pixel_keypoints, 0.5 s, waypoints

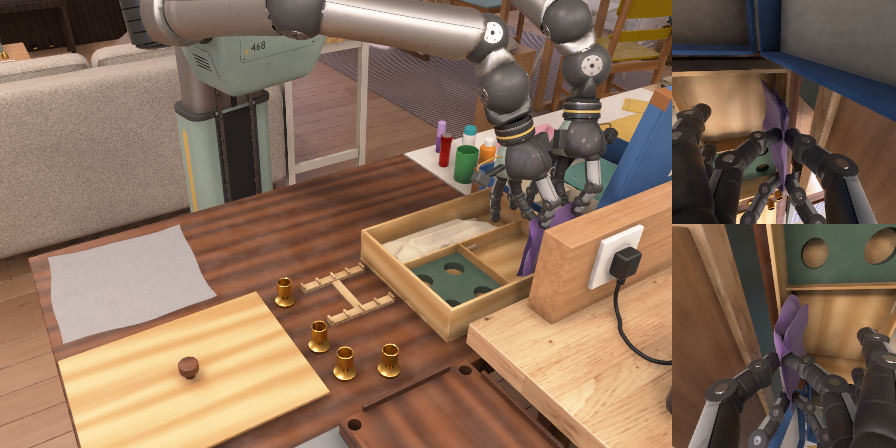R 338 -10 1009, 35 85 39, -46 -20 86, 0, tips 0 -12 146, 23 80 144, 0 5 148, -23 80 144. L 412 -33 1046, 0 97 23, 46 21 -87, 0, tips 0 9 146, 23 -80 144, 0 -9 147, -23 -80 144. Base. Camera 1505, 0 -84 -55

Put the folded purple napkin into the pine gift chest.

R680415512702510511693507511t500508497i500499499m500488494r500500500 L739387511738491509728488509t500491496i500500500m500513495r500501500 B500500500
